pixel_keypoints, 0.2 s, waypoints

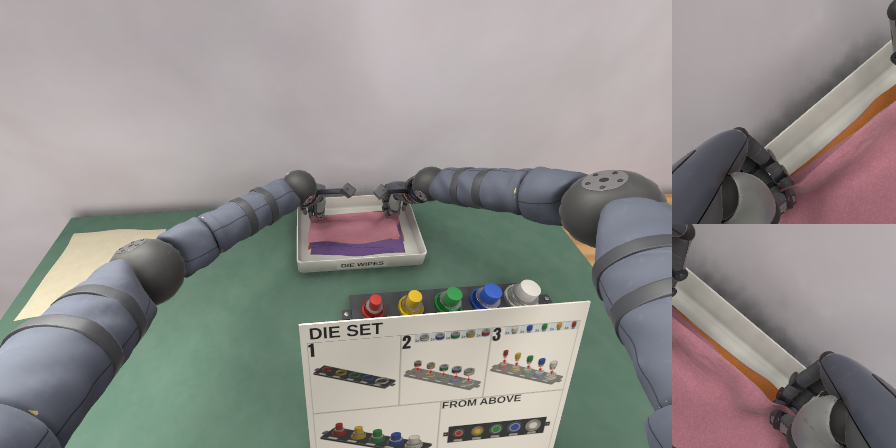R 149 -29 843, -7 67 74, -21 -73 65, 0, tips 18 45 122, 21 57 126, 4 51 124, -13 49 122, -28 51 109. L -42 -23 836, 7 67 74, -6 75 -66, 0, tips 14 -43 123, 17 -56 125, 2 -50 125, -13 -47 122, -28 -49 109. Base. Head 0 48. Camera 662, 0 -67 -74

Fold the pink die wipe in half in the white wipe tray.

R561433498553486499551479499t502530482i498476489m501493496r500501500l500501500 L479437497484490498484482498t506468482i503520491m503510494r500500500l500500500 B500500500
